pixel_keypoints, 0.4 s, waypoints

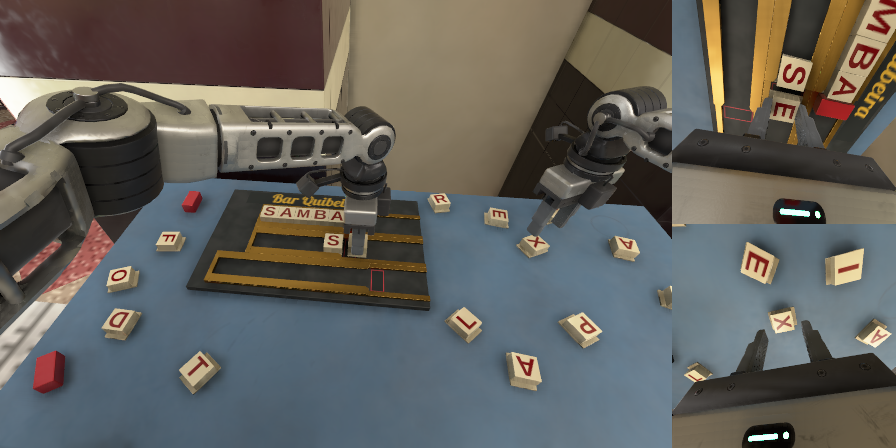R 379 0 562, 0 70 72, 93 -26 25, 48. L 40 28 567, 0 70 72, 10 -71 70, 33. Base. Head 0 46. Camera 469, 0 -70 -72

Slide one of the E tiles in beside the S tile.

L525449505522512498520537512
